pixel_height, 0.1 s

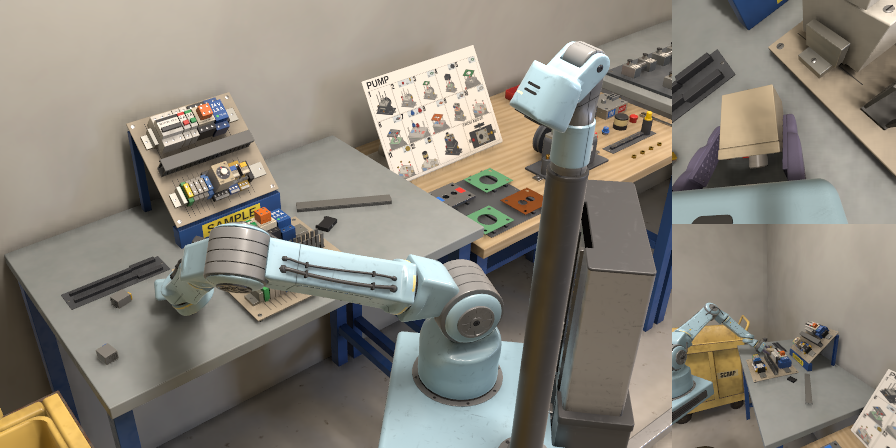R -334 1075 1392, -11 58 81, 99 1 12, 64. Base. Camera 1089, -2 55 83, 100 3 0

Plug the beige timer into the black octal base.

R195285014499500500460 B500500500
